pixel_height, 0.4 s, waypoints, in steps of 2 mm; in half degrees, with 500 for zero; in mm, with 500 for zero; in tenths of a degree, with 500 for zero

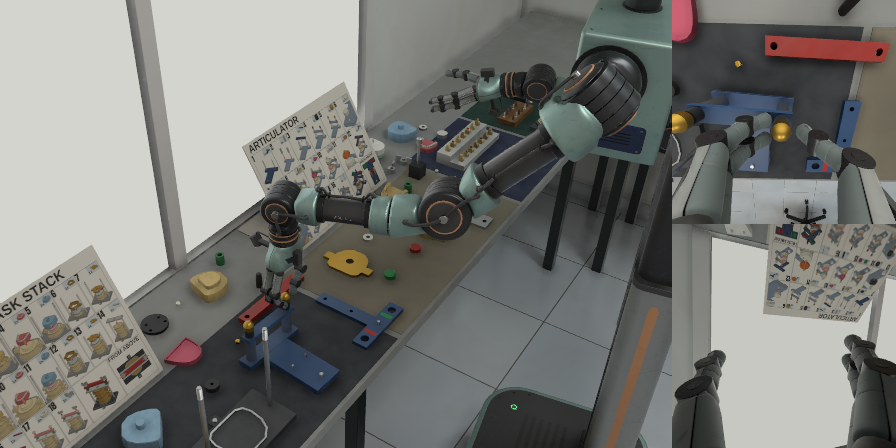R 266 884 1768, -90 25 36, -35 12 -93, 126, tips 0 -75 146, 12 74 147, -12 74 147. L -104 1101 1247, 0 100 0, 60 0 80, 26, tips 0 22 145, 12 -22 147, -12 -21 146. Base. Camera 2019, 0 59 81, 100 0 0

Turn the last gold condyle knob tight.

R443088567500500499500t500500500 L284294459500422500490t500496500i500507500m500505500 B500501501
